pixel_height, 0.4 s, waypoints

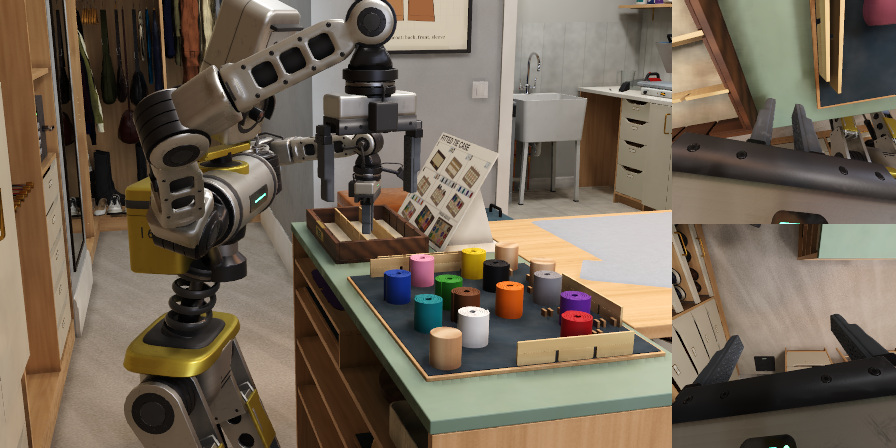R 42 212 1031, 0 100 0, 90 0 43, 110. L 73 492 1910, 0 100 0, -20 0 -98, 22. Base. Camera 602, 0 24 97, 100 1 0

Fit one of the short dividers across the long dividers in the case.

R369186390 L373239102499452500500 B500500500
